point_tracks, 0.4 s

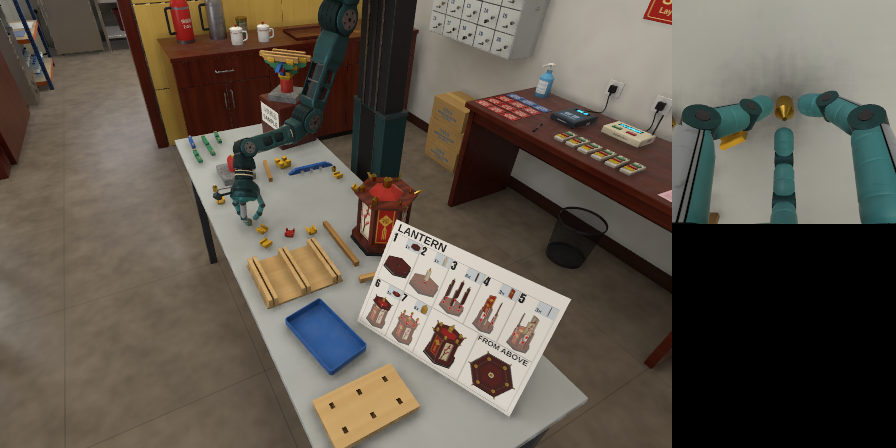R -304 -21 1402, -2 78 63, 4 -63 78, 27, tips 0 -20 152, 19 11 152, -20 11 152. Base. Camera 896, 2 -78 -62
0: (243.7, 188.3, 1.326)
1: (246.4, 221.2, 1.384)
2: (249.2, 213.0, 1.420)
3: (0.000, -0.020, 0.152)
4: (0.019, 0.011, 0.152)
5: (-0.020, 0.011, 0.152)
base: (0.000, 0.000, 0.000)

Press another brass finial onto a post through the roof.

0: (244.1, 190.5, 1.333)
1: (247.5, 220.9, 1.400)
2: (248.7, 217.3, 1.416)
3: (0.000, -0.009, 0.150)
4: (0.008, 0.004, 0.149)
5: (-0.006, 0.004, 0.149)
